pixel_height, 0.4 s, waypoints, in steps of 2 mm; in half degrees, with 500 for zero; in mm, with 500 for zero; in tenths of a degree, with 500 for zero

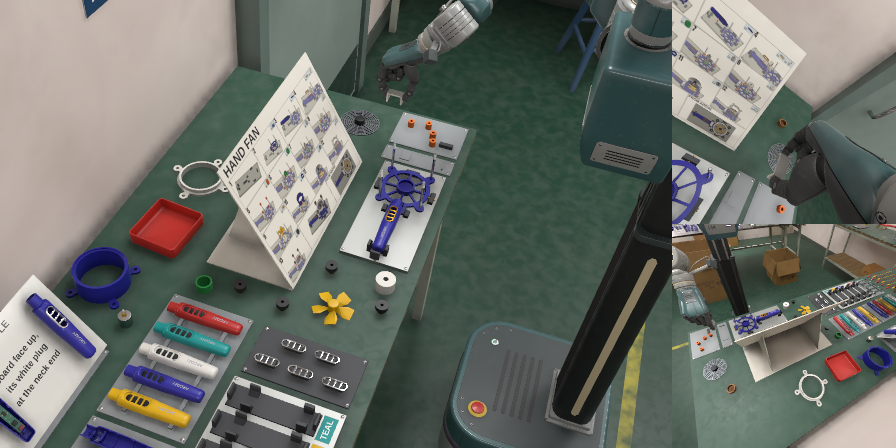R 186 1042 1423, 0 100 -2, -93 1 38, 19, tips 15 23 124, 15 69 125, 6 45 63, -10 42 56, -22 42 51. Base. Camera 1963, 4 72 69, 100 -5 0

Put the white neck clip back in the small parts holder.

R406115415497499501484t501517496i502484496m500500500r500501500l501500500 B500499500
